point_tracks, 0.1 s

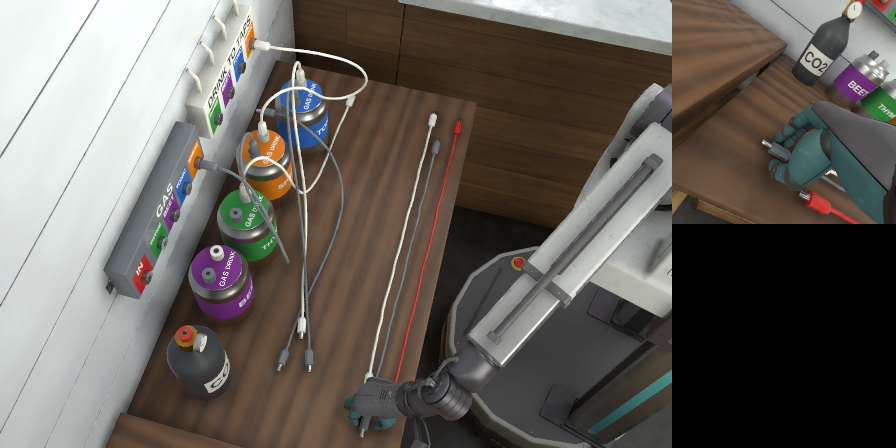R 61 389 1364, -11 57 81, -95 -31 9, 27, tips 16 27 121, 24 69 123, 6 69 123, -8 31 78, -18 32 70. Base. Camera 2155, 0 -49 -87
0: (375.0, 397.6, 1.267)
1: (376.9, 424.0, 1.362)
2: (354.4, 415.9, 1.367)
3: (0.016, 0.027, 0.121)
4: (0.024, 0.069, 0.123)
5: (0.006, 0.069, 0.123)
6: (-0.008, 0.031, 0.078)
7: (-0.018, 0.032, 0.070)
base: (0.000, 0.000, 0.000)

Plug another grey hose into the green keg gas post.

0: (375.0, 397.7, 1.267)
1: (376.1, 423.4, 1.363)
2: (355.5, 416.7, 1.367)
3: (0.015, 0.030, 0.121)
4: (0.024, 0.066, 0.123)
5: (0.006, 0.065, 0.123)
6: (-0.008, 0.031, 0.077)
7: (-0.018, 0.033, 0.070)
